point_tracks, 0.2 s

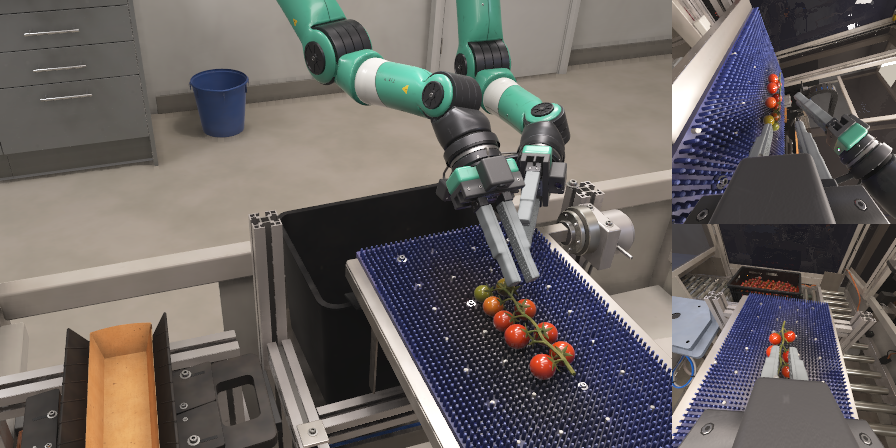R 214 57 795, 28 90 -34, -94 18 -28, 13. L 250 8 908, -33 65 -68, -18 -75 -63, 33. Base. Camera 566, 1 -83 -55
0: (483.1, 181.3, 0.836)
1: (531.5, 268.9, 0.800)
2: (506.8, 274.7, 0.791)
10: (535.3, 174.0, 0.989)
11: (523.0, 213.5, 0.891)
12: (523.4, 243.5, 0.925)
base: (0.000, 0.000, 0.000)

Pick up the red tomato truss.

0: (483.6, 189.1, 0.840)
1: (531.6, 276.8, 0.804)
2: (507.1, 282.6, 0.795)
10: (535.3, 174.2, 0.990)
11: (522.9, 213.7, 0.891)
12: (523.4, 243.7, 0.925)
